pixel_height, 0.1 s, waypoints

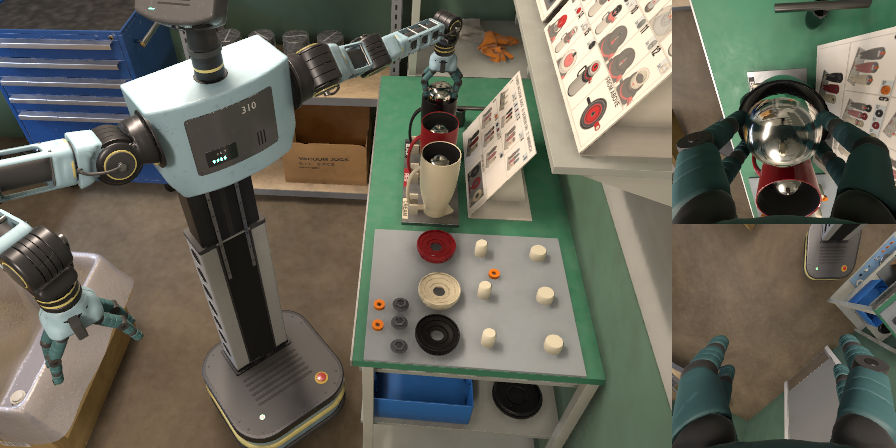R -424 788 495, 0 100 0, 81 0 58, 112, tips 19 -66 131, 19 66 131, -19 66 131, -19 -66 131. L 287 1026 1551, 1 100 0, 98 -1 -19, 71, tips 19 42 131, 19 -45 131, -19 -44 132, -19 42 131. Base. Camera 1284, -3 72 69, 100 4 0

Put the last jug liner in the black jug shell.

R093346496500500500500 L440089260500500501506t500503500i500497500m500497500r500503500 B500500500
